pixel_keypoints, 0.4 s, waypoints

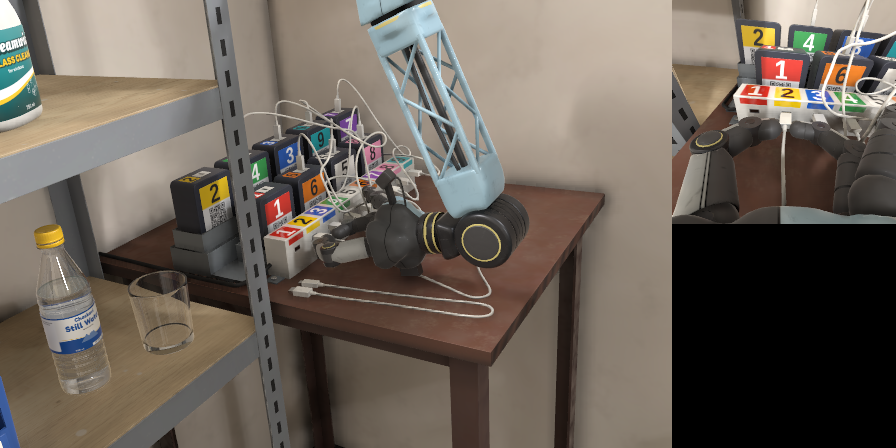R -13 23 1122, -81 5 59, 52 -39 76, 9, tips 0 -15 157, 30 126 156, 0 17 158, -30 126 156. Base. Camera 484, -9 -92 -37

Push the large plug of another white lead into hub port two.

R548513509481522511488514505t500512494i500501498m500480490r500500500 B501500500
